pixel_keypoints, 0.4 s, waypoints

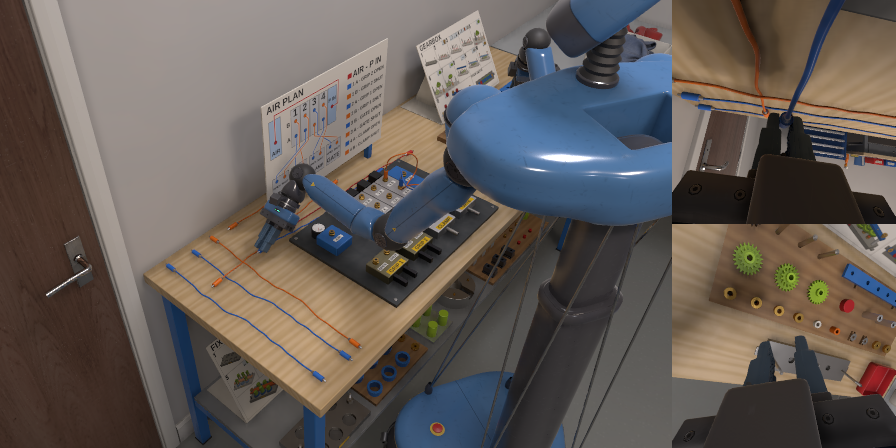R 582 -434 2077, -4 47 88, 12 -87 47, 24. L -205 61 1778, -50 86 -1, 76 44 -48, 11. Base. Camera 1279, 2 -75 -66

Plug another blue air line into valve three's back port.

R688262500676308500676292500 L441499437420560438415555435 B500500500
